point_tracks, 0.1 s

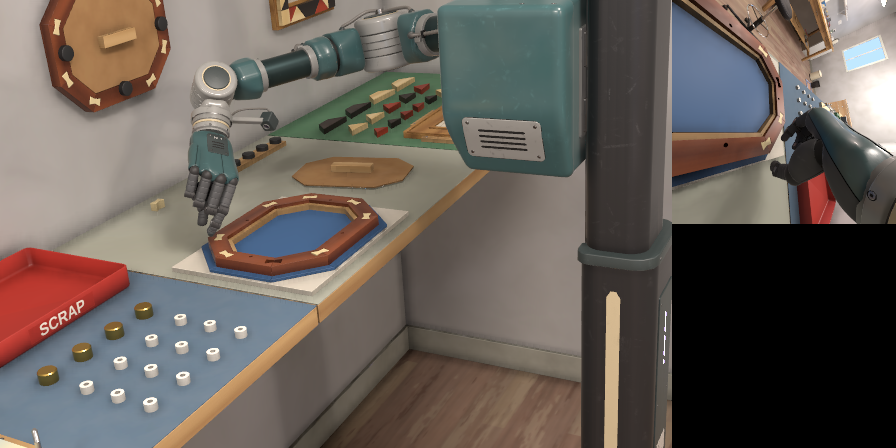R -200 -2 1447, -28 94 17, 39 28 -88, 21, tips 15 22 124, 15 72 125, 6 44 74, -10 40 66, -21 39 60. Base. Camera 577, -9 -92 -38
0: (227.1, 147.8, 1.426)
1: (203.2, 217.8, 1.465)
2: (210.3, 225.1, 1.429)
3: (0.015, 0.022, 0.124)
4: (0.015, 0.072, 0.125)
5: (0.006, 0.044, 0.074)
6: (-0.010, 0.040, 0.066)
7: (-0.021, 0.039, 0.060)
base: (0.000, 0.000, 0.000)

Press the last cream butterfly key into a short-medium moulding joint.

0: (213.8, 140.8, 1.468)
1: (192.6, 206.6, 1.518)
2: (194.0, 214.6, 1.479)
3: (0.015, 0.021, 0.124)
